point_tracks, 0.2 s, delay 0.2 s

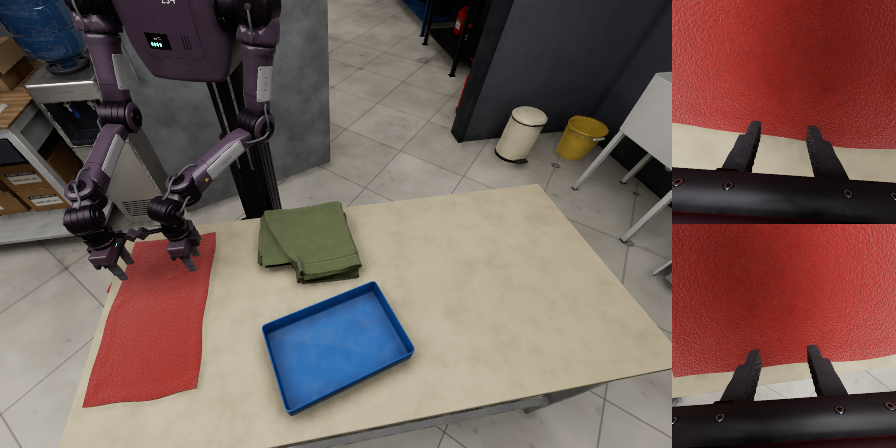R -625 133 939, 1 70 72, 14 71 -69, 47. L -432 110 958, 1 69 72, -14 -71 69, 47. Base. Camera 867, 0 -64 -77
0: (103.2, 241.3, 0.853)
1: (128.4, 258.8, 0.962)
2: (121.1, 277.0, 0.916)
10: (178.1, 232.8, 0.871)
11: (194.5, 250.7, 0.981)
12: (190.7, 268.1, 0.935)
base: (0.000, 0.000, 0.000)

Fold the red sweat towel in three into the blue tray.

0: (106.0, 248.5, 0.864)
1: (130.8, 263.2, 0.976)
2: (124.5, 281.9, 0.932)
10: (179.8, 239.9, 0.882)
11: (195.8, 255.4, 0.994)
12: (192.7, 273.2, 0.950)
